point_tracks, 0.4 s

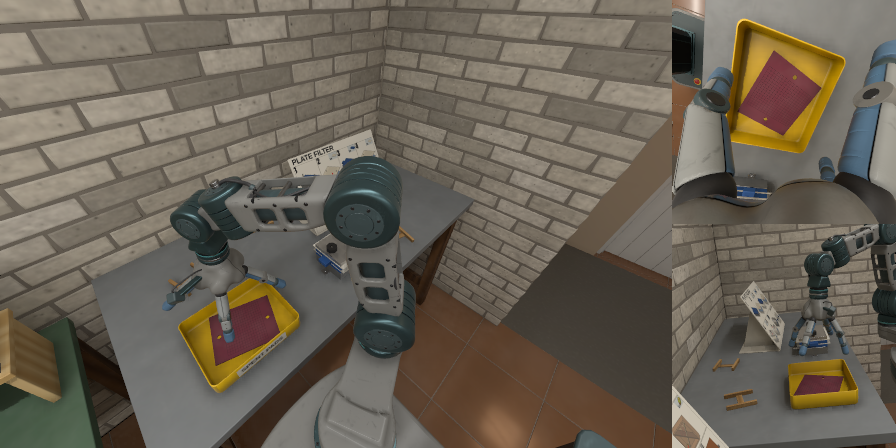R -256 177 627, -9 73 68, -29 -67 69, 160, tips 0 -94 158, 125 0 137, 0 94 157, -125 0 137. Base. Camera 704, 0 -75 -66
0: (217.4, 265.7, 0.546)
1: (228.2, 333.0, 0.566)
2: (227.7, 267.3, 0.689)
3: (0.000, -0.094, 0.158)
4: (0.125, 0.000, 0.137)
5: (0.000, 0.094, 0.157)
6: (-0.125, 0.000, 0.137)
base: (0.000, 0.000, 0.000)

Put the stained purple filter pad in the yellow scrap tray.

0: (211.4, 244.2, 0.502)
1: (219.2, 317.5, 0.524)
2: (220.0, 248.8, 0.643)
4: (0.124, 0.000, 0.138)
5: (0.000, 0.093, 0.158)
